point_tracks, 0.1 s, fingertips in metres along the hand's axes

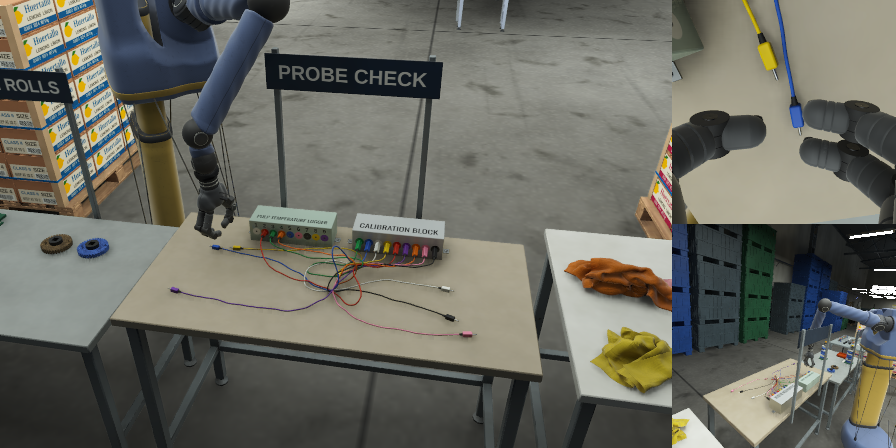R -382 21 1918, 6 80 60, -53 54 -65, 24, tips 0 -24 158, 15 22 160, -15 23 160. Base. Camera 1123, 0 -84 -54
0: (212.3, 199.4, 1.846)
1: (223.5, 225.7, 1.933)
2: (214.6, 233.0, 1.904)
3 thumb: (0.000, -0.024, 0.158)
4 index: (0.015, 0.022, 0.160)
5 middle: (-0.015, 0.023, 0.160)
base: (0.000, 0.000, 0.000)

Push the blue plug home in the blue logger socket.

0: (209.5, 199.9, 1.857)
1: (217.6, 227.3, 1.941)
2: (210.1, 234.2, 1.908)
